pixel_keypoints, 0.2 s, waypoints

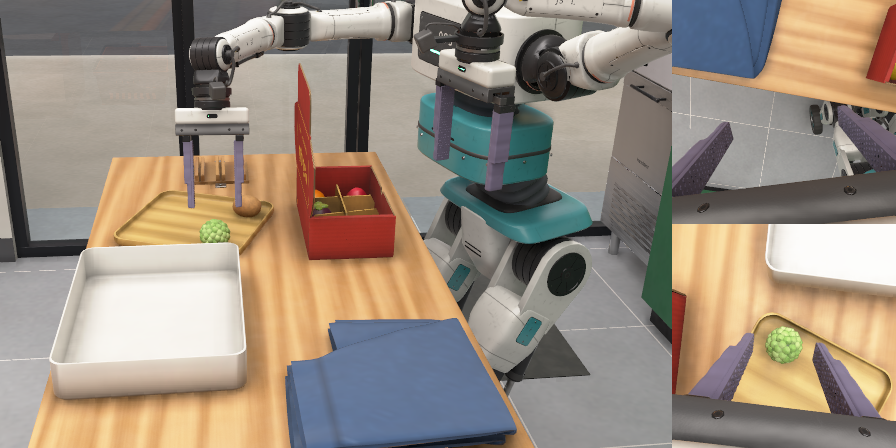R -218 -42 1521, 1 99 13, -99 2 -11, 72. L 198 -87 1276, -3 91 41, -44 -38 81, 128. Base. Camera 691, 3 -91 -41

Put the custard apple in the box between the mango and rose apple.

R377372503405470503353472503 L636297500
